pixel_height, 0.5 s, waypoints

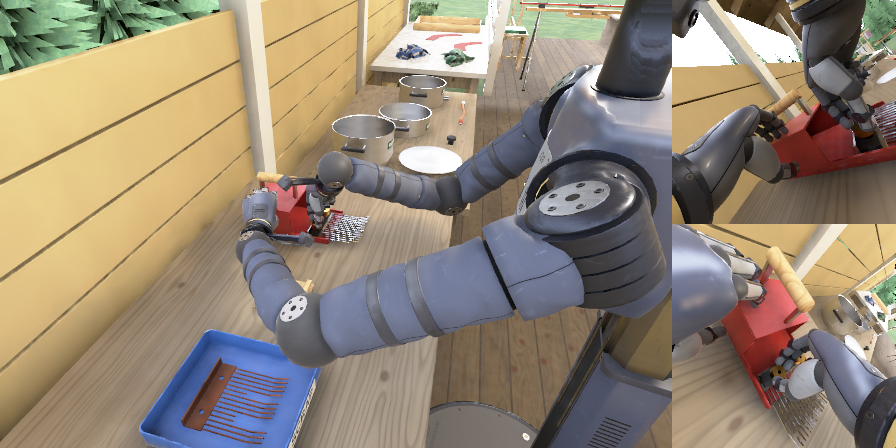R -50 584 854, -1 100 3, -28 -3 96, 17, tips 15 30 124, 23 62 125, 6 62 124, -10 41 61, -22 40 55. L -159 561 845, -5 69 72, 4 72 -69, 48, tips 15 -15 124, 21 -78 125, 4 -78 125, -13 -79 122, -28 -81 110. Base. Camera 628, 0 57 82, 100 0 0

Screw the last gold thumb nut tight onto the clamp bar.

R315218047499400499515t500494500i500508501m500509501r500499503l500500502 L271219051496500499485t500500500i500501501m501521495r500500500l500500500 B500500500
